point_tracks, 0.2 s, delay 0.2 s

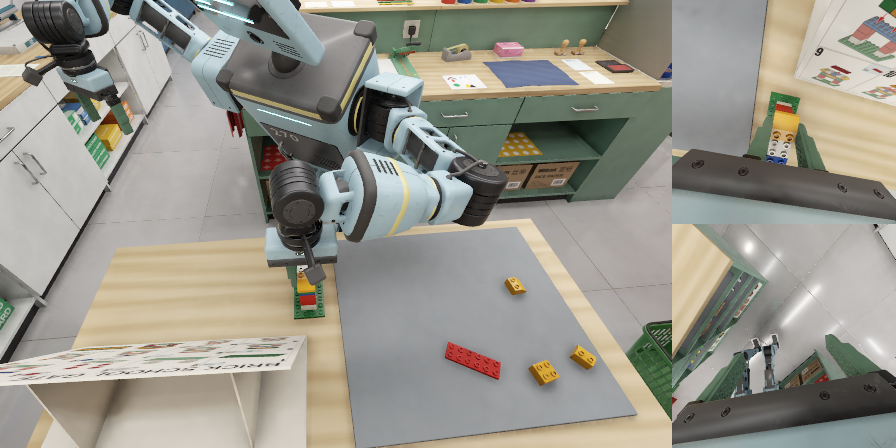R -536 -242 773, 0 68 73, -87 -36 33, 110. L -56 101 598, 0 68 73, -100 6 -6, 31. Base. Camera 625, 0 -68 -73
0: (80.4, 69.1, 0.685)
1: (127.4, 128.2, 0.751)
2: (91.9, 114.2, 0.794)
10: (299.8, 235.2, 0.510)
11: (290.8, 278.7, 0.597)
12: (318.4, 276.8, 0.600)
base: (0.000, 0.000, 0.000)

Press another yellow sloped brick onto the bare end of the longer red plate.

10: (300.0, 238.9, 0.516)
11: (299.2, 280.9, 0.604)
12: (310.4, 280.1, 0.605)
